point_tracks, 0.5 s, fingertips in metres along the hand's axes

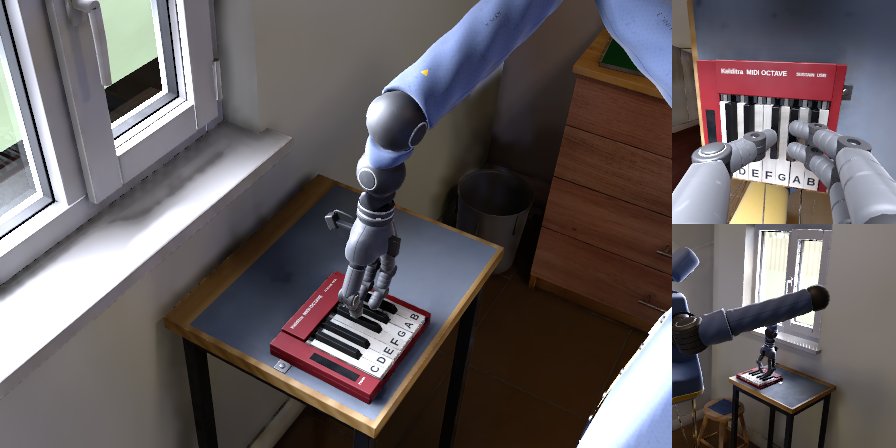R 47 135 1440, -9 82 56, 53 -44 73, 14, tips 0 -21 176, 15 16 176, -15 15 176. Base. Camera 1098, 2 -76 -65
0: (369.7, 244.5, 1.373)
1: (356.9, 305.3, 1.428)
2: (366.6, 295.6, 1.453)
3 thumb: (0.000, -0.021, 0.176)
4 index: (0.015, 0.016, 0.176)
5 middle: (-0.015, 0.015, 0.176)
base: (0.000, 0.000, 0.000)

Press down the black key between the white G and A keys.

0: (374.8, 235.7, 1.380)
1: (359.8, 298.3, 1.430)
2: (372.5, 285.7, 1.463)
3 thumb: (0.000, -0.020, 0.176)
4 index: (0.015, 0.025, 0.181)
5 middle: (-0.015, 0.026, 0.181)
